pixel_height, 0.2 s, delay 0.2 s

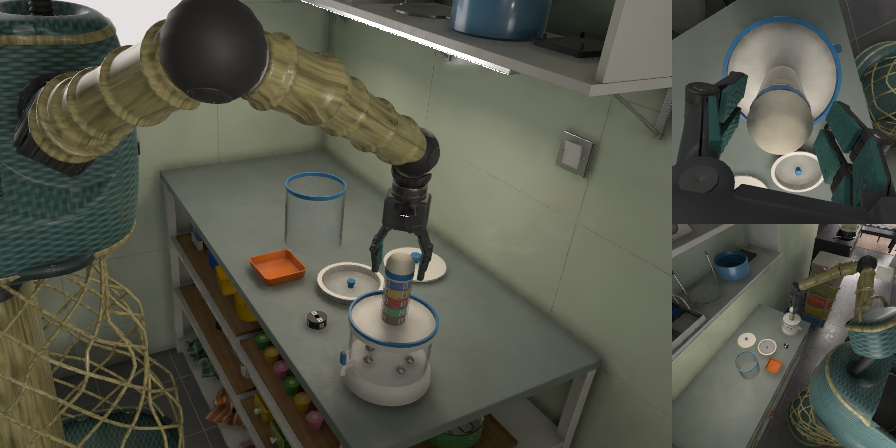R 162 601 987, 0 100 -1, -97 0 23, 74. Base. Camera 884, 3 47 88, 100 -7 0

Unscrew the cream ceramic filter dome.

R398264281500500500460 B500500500
